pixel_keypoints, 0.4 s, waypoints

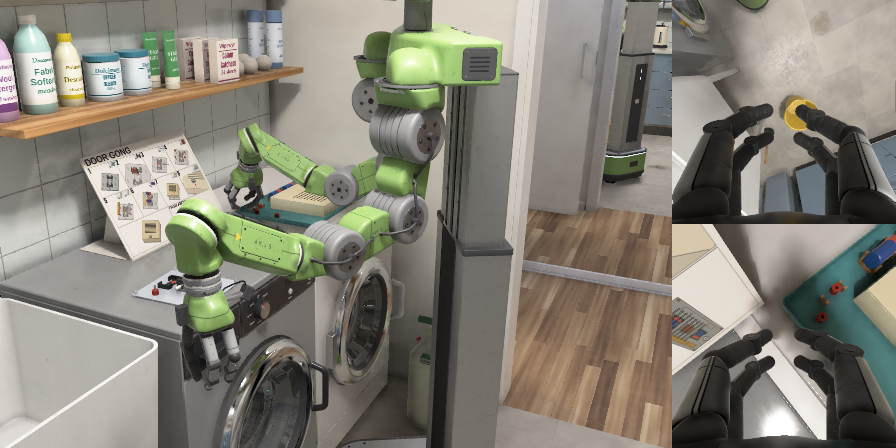R -286 -67 2128, -21 67 71, 90 -14 40, 23, tips 18 -20 146, 18 19 147, -18 19 147, -18 -19 147. L -204 248 1154, 5 96 28, 61 19 -77, 24, tips 18 20 147, 18 -20 147, -18 -20 146, -18 20 146. Base. Camera 1573, 0 -94 -34

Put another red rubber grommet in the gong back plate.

R423415544412456544425455543t500500500i500499500m500500500r500500500 L369622500382728502371716499t500500500i500500500m500500500r500500500 B500500500
